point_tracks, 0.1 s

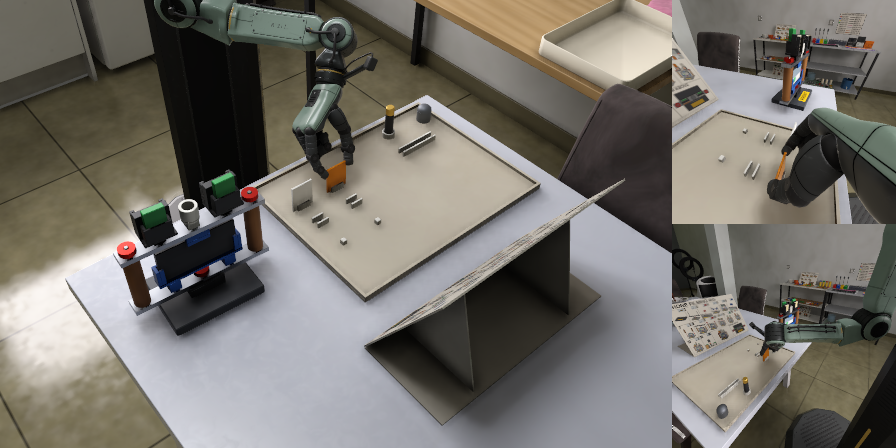R -2 -124 1447, 33 87 35, -77 47 -43, 28, tips 19 23 149, 19 88 150, 8 52 81, -13 49 72. Base. Camera 1778, 1 -70 -71
0: (314.2, 109.9, 1.404)
1: (342.7, 158.6, 1.457)
2: (324.9, 168.5, 1.436)
3: (0.019, 0.023, 0.149)
4: (0.019, 0.088, 0.150)
5: (0.008, 0.052, 0.081)
6: (-0.013, 0.049, 0.072)
base: (0.000, 0.000, 0.000)

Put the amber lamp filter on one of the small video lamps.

0: (313.5, 101.6, 1.389)
1: (339.6, 152.7, 1.439)
2: (327.1, 159.5, 1.424)
3: (0.020, 0.031, 0.148)
4: (0.020, 0.080, 0.149)
5: (0.008, 0.052, 0.077)
6: (-0.013, 0.050, 0.069)
